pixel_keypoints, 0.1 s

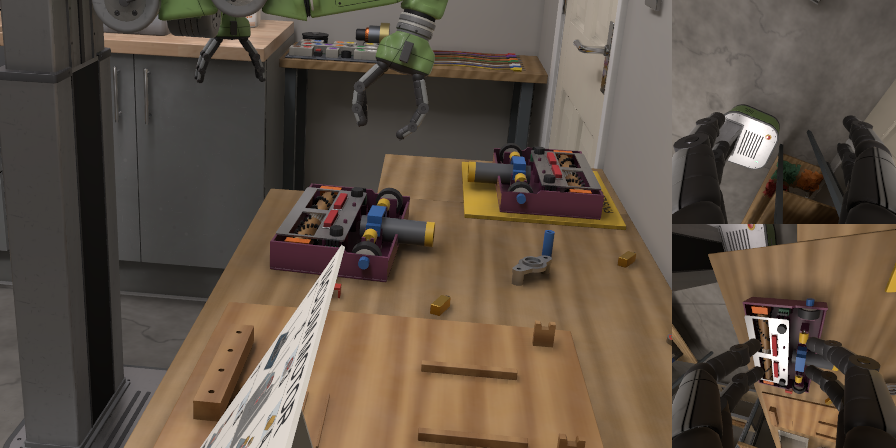R 76 -161 1479, -32 94 13, 95 32 -4, 50, tips 18 -33 146, 18 33 147, -18 33 146, -18 -33 147. L -254 -356 2188, -4 94 35, 96 -7 29, 126, tips 18 74 147, 18 -74 147, -18 -74 147, -18 74 147. Base. Camera 524, 4 -94 -35

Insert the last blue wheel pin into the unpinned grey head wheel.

R568234491521330490565353490t500500500i500500500m500500500r500500500 L394202500 B500500500
